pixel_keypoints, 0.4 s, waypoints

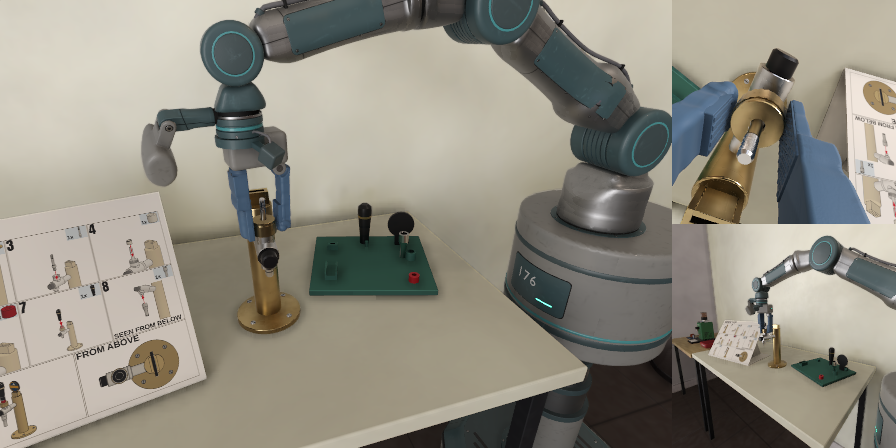R -128 9 611, 2 90 43, -89 21 -40, 36. Base. Camera 497, -2 -90 -43

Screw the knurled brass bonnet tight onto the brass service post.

R410387526432503491407496556 B500500500
